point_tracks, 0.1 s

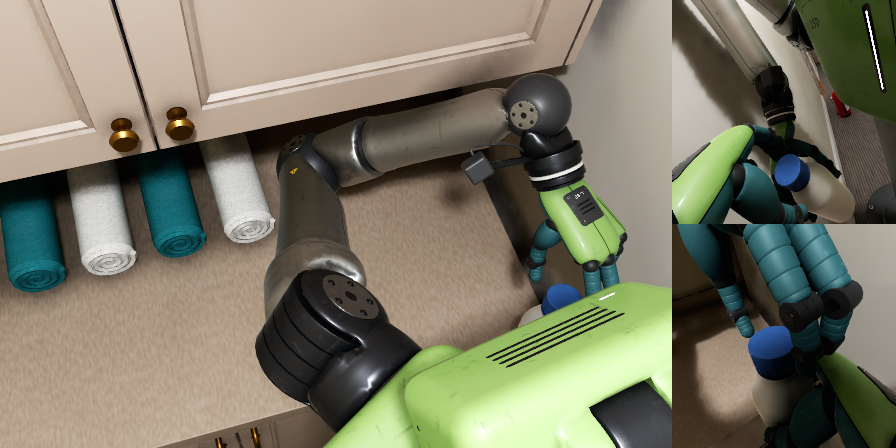R 257 153 914, -62 23 75, 51 -62 60, 62, tips 12 11 124, 22 87 125, 5 90 126, -13 88 122, -27 86 109. L 266 80 845, 0 73 68, -57 -56 61, 66, tips 16 -7 125, 24 -90 125, 6 -86 125, -10 -41 62, -21 -39 57. Camera 1894, 3 -50 -86
0: (624.3, 333.2, 0.823)
1: (525.9, 367.6, 0.889)
2: (547.9, 321.1, 0.939)
3: (0.012, 0.011, 0.124)
4: (0.022, 0.087, 0.125)
5: (0.005, 0.090, 0.126)
6: (-0.013, 0.088, 0.122)
7: (-0.027, 0.086, 0.109)
10: (585.1, 215.5, 0.764)
11: (534.4, 269.4, 0.871)
12: (590.2, 314.4, 0.819)
13: (0.016, -0.007, 0.125)
14: (0.024, -0.090, 0.125)
15: (0.006, -0.086, 0.125)
16: (-0.010, -0.041, 0.062)
17: (-0.021, -0.039, 0.057)

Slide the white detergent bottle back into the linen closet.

0: (624.5, 333.0, 0.823)
1: (528.2, 363.1, 0.893)
2: (546.2, 324.9, 0.933)
3: (0.017, 0.055, 0.111)
4: (0.020, 0.064, 0.122)
5: (0.006, 0.075, 0.124)
6: (-0.011, 0.080, 0.121)
10: (578.0, 212.3, 0.768)
11: (530.5, 273.1, 0.870)
12: (592.3, 309.2, 0.822)
13: (0.015, -0.007, 0.125)
14: (0.024, -0.087, 0.125)
16: (-0.010, -0.041, 0.063)
17: (-0.021, -0.039, 0.059)
